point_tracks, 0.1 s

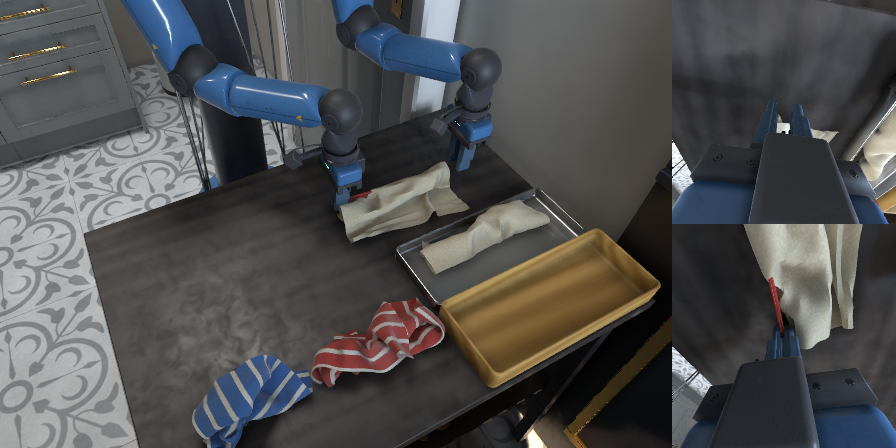R 7 -45 1041, 0 65 76, 40 70 -60, 3. L 265 -137 1113, 1 65 76, 42 69 -59, 20. Base. Camera 790, -1 -65 -76
0: (338.9, 156.1, 0.950)
1: (336.2, 197.0, 1.048)
2: (340.9, 204.7, 1.035)
10: (468.6, 114.0, 1.022)
11: (463.3, 165.0, 1.101)
12: (452.8, 153.5, 1.125)
base: (0.000, 0.000, 0.000)

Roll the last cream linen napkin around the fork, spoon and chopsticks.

0: (338.9, 156.2, 0.951)
1: (336.0, 196.8, 1.049)
2: (340.9, 205.0, 1.034)
10: (467.8, 116.4, 1.025)
11: (462.5, 167.1, 1.105)
12: (452.1, 155.5, 1.128)
